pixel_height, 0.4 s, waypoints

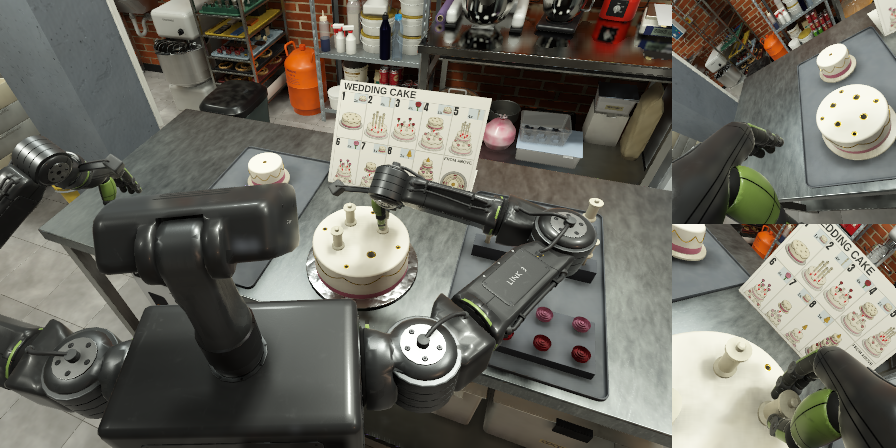R 60 693 707, -1 100 2, 13 -2 99, 15, tips 15 31 124, 24 59 125, 6 61 125, -10 43 56, -22 41 51. L -490 574 664, 0 100 -1, -1 -1 -100, 96, tips 15 12 123, 21 -106 124, 4 -106 125, -13 -107 122, -28 -104 102. Base. Camera 826, -5 70 71, 100 7 0

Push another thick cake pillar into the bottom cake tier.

R382218133500500500505t500497500i500503500m500503500r500500500l501499500 L124205252 B500500500
